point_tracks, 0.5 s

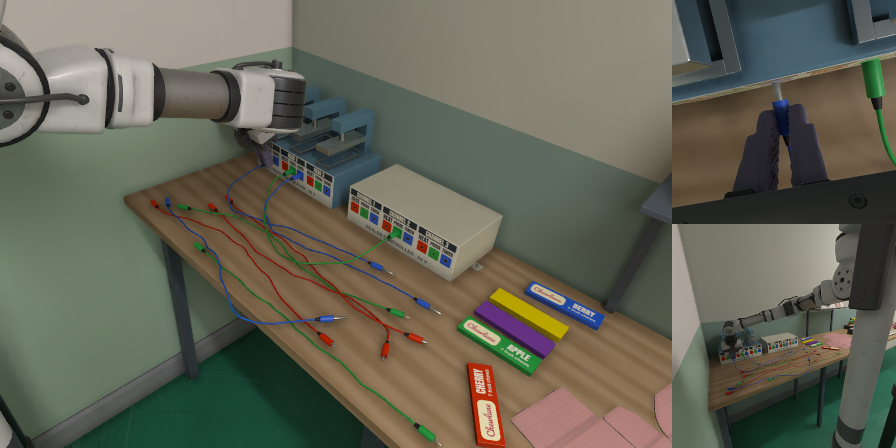R -175 -158 1200, 18 64 75, 70 45 -55, 10. Base. Camera 631, 6 -81 -58
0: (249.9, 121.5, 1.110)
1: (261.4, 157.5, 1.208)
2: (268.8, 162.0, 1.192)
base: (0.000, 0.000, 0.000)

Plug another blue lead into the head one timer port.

0: (253.8, 120.3, 1.118)
1: (267.2, 156.2, 1.214)
2: (272.2, 159.1, 1.203)
